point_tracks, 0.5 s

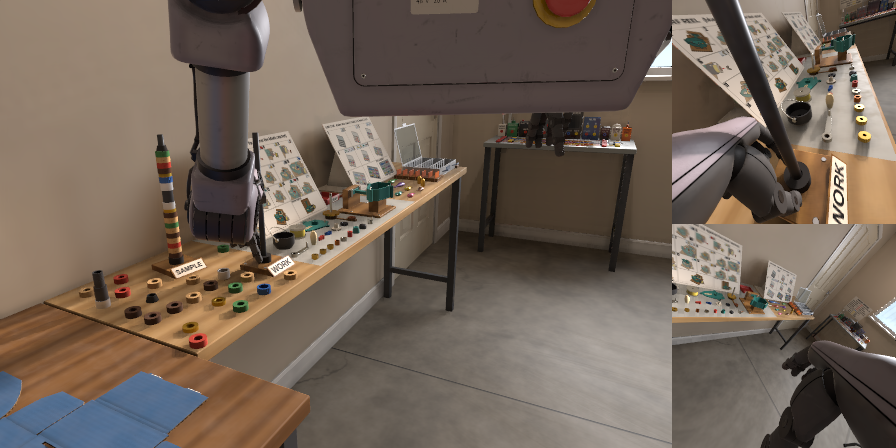R 412 -154 930, 2 95 30, 0 -30 95, 96, tips 15 -12 123, 26 105 124, 5 106 125, -16 106 122, -40 102 103. L -190 74 1160, 33 89 31, 19 26 -95, 20, tips 15 -20 124, 22 -68 126, 5 -44 64, -12 -42 57, -28 -40 52. Base. Camera 445, -2 -95 -30
0: (552.3, 80.8, 0.894)
1: (558.4, 149.1, 0.875)
2: (533.5, 140.7, 0.986)
3: (0.015, -0.012, 0.123)
4: (0.026, 0.105, 0.124)
5: (0.005, 0.106, 0.125)
6: (-0.016, 0.106, 0.122)
7: (-0.040, 0.102, 0.103)
10: (237.7, 209.1, 1.123)
11: (257.5, 255.9, 1.141)
12: (256.9, 250.6, 1.179)
13: (0.015, -0.020, 0.124)
14: (0.022, -0.068, 0.126)
15: (0.005, -0.044, 0.064)
16: (-0.012, -0.042, 0.057)
17: (-0.028, -0.040, 0.052)
base: (0.000, 0.000, 0.000)

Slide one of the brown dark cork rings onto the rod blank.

0: (552.2, 80.8, 0.894)
1: (558.3, 149.1, 0.875)
2: (533.3, 140.7, 0.986)
10: (198.5, 206.9, 1.051)
11: (224.5, 255.7, 1.070)
12: (220.7, 248.7, 1.121)
13: (0.015, -0.010, 0.124)
14: (0.024, -0.081, 0.126)
15: (0.005, -0.044, 0.072)
16: (-0.012, -0.041, 0.064)
17: (-0.027, -0.038, 0.058)
